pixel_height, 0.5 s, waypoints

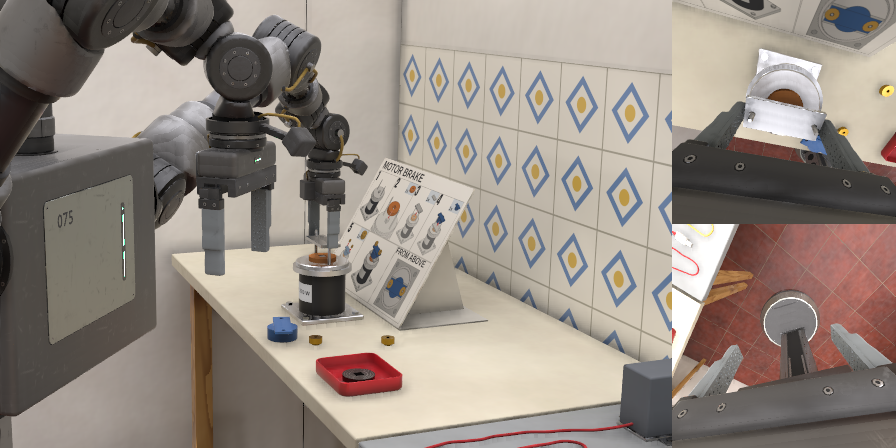R -106 286 1192, 0 100 0, -34 0 -94, 110. L -19 464 2074, 0 100 0, 37 0 -93, 91. Camera 621, 0 21 98, 100 -1 0

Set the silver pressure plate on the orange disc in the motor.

R237251336 L322248132500500500489
